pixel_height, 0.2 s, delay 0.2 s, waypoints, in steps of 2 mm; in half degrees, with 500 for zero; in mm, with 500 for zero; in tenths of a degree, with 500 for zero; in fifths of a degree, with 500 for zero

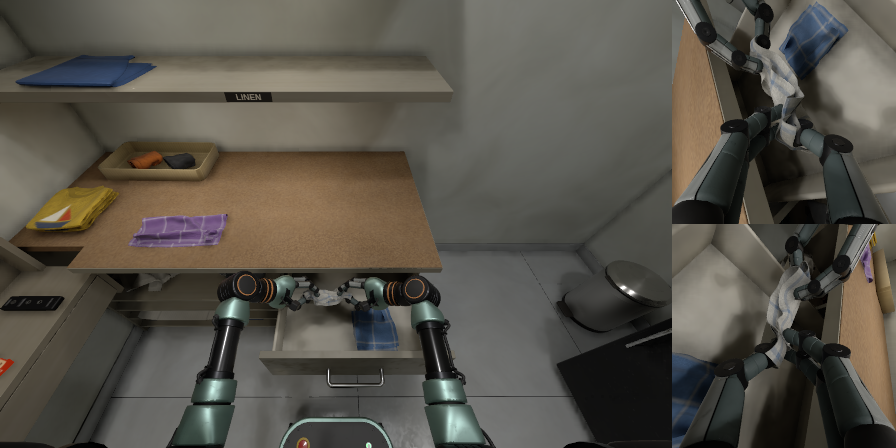R 26 693 346, -75 59 30, -31 -71 63, 0, tips 0 -8 146, 12 6 147, -12 4 148. L -71 693 346, 65 70 30, -42 65 -63, 0, tips 0 8 146, 12 -5 148, -12 -5 147. Base. Head 0 48. Camera 1465, 0 74 67, 100 0 0

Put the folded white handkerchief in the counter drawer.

R344293378500500499500t500528483i500479488m500477487 L311293378500500500500t500472483i500524487m500520490 B500500500 E500503
